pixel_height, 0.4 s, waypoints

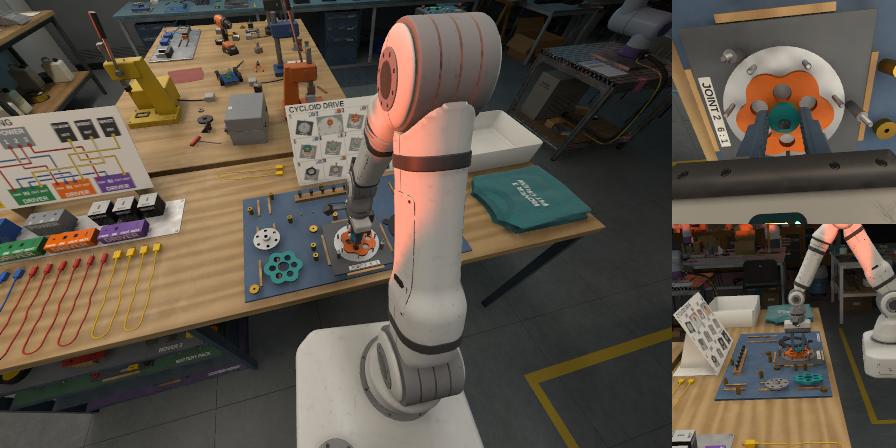R 63 650 461, 0 100 0, -24 0 97, 33. Base. Head -6 52. Camera 708, 0 79 62, 100 0 0

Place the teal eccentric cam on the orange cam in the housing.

R354237045500500500467 B500500500
